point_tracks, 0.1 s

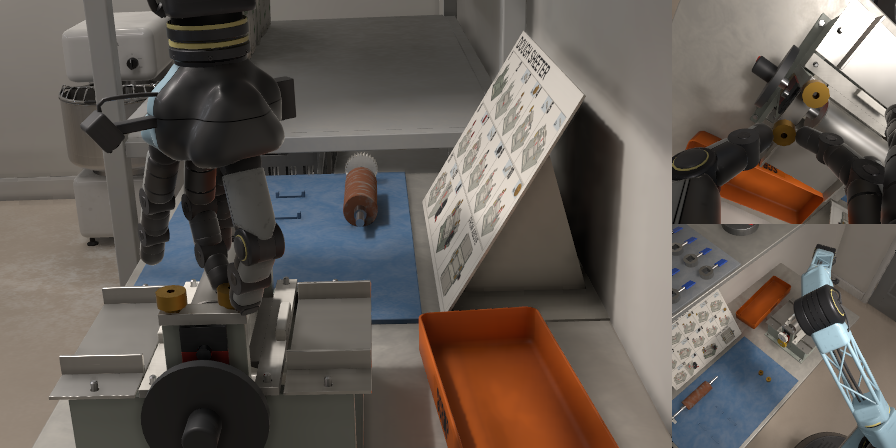R -83 41 777, 5 94 35, -51 -28 82, 21, tips 0 -23 176, 30 103 173, 0 21 178, -30 94 176. Camera 503, -4 -94 -35
0: (216.9, 129.8, 0.735)
1: (242.1, 283.0, 0.761)
2: (220.7, 266.7, 0.794)
3: (0.000, -0.023, 0.176)
4: (0.030, 0.103, 0.173)
5: (0.000, 0.021, 0.178)
6: (-0.030, 0.094, 0.176)

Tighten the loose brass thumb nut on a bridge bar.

0: (216.5, 132.2, 0.736)
1: (242.2, 285.8, 0.760)
2: (219.1, 268.2, 0.796)
3: (0.000, -0.026, 0.176)
4: (0.030, 0.106, 0.171)
5: (0.000, 0.023, 0.178)
6: (-0.030, 0.098, 0.174)
